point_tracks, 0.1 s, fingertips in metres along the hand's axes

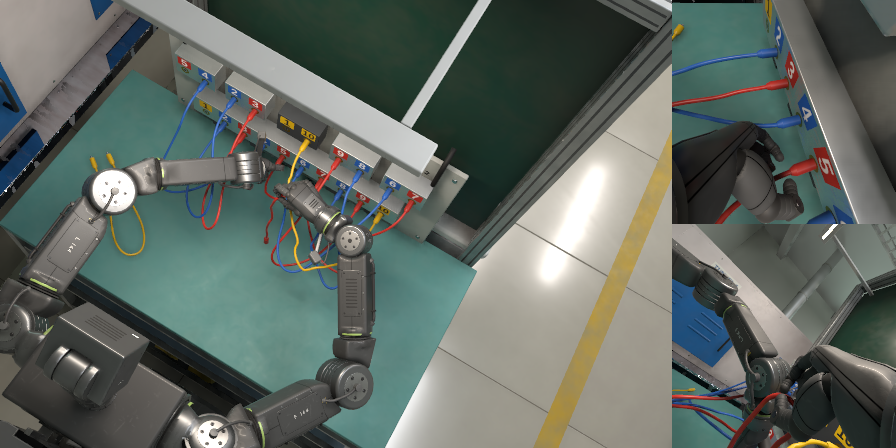R -125 -62 1542, -66 -20 72, -40 -72 -57, 0, tips 14 31 91, 16 45 91, 5 38 53, -8 36 47, -18 35 43. L -148 -139 1747, 69 4 73, 72 12 -68, 14, tips 14 -21 90, 14 -58 92, 5 -37 63, -8 -33 58, -18 -33 50. Base. Camera 1710, 13 -37 -92
0: (312.6, 204.4, 1.455)
1: (279.2, 197.8, 1.547)
2: (275.1, 191.0, 1.536)
3 thumb: (0.014, 0.031, 0.091)
4 index: (0.016, 0.045, 0.091)
5 middle: (0.005, 0.038, 0.053)
6 ring: (-0.008, 0.036, 0.047)
7 little: (-0.018, 0.035, 0.043)
10: (236.2, 161.3, 1.660)
11: (279.3, 166.8, 1.735)
12: (270.2, 165.8, 1.758)
13 thumb: (0.014, -0.021, 0.090)
14 index: (0.014, -0.058, 0.092)
15 middle: (0.005, -0.037, 0.063)
16 ring: (-0.008, -0.033, 0.058)
17 little: (-0.018, -0.033, 0.050)
base: (0.000, 0.000, 0.000)

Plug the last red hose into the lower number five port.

0: (311.0, 204.4, 1.452)
1: (277.2, 198.7, 1.544)
2: (273.0, 191.8, 1.533)
3 thumb: (0.017, 0.048, 0.080)
4 index: (0.019, 0.031, 0.082)
6 ring: (-0.009, 0.036, 0.046)
10: (230.7, 160.1, 1.633)
11: (274.8, 165.3, 1.709)
12: (265.5, 164.8, 1.732)
13 thumb: (0.014, -0.020, 0.090)
14 index: (0.014, -0.059, 0.092)
16 ring: (-0.009, -0.034, 0.057)
